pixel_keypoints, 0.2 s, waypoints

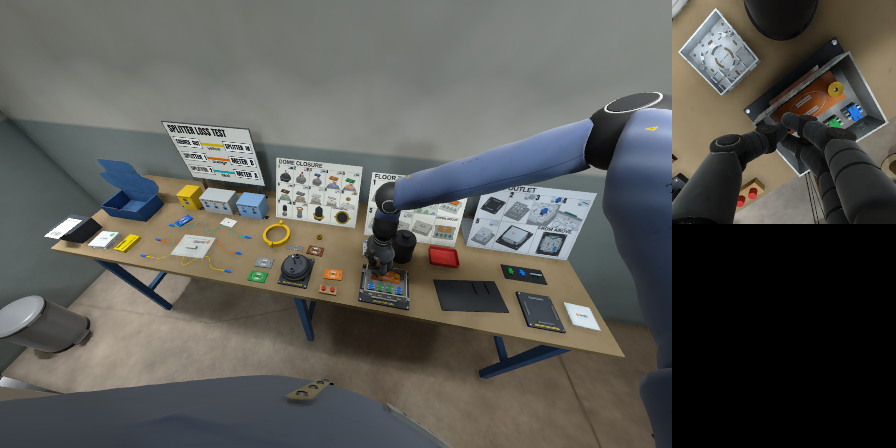R 158 174 886, 1 67 74, 61 58 -54, 0, tips 0 -7 176, 15 6 178, -15 6 178. Base. Camera 851, 0 -67 -74

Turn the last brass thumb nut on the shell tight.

R542537499535562498542567499t500499500i500500499m500498500 B500500500
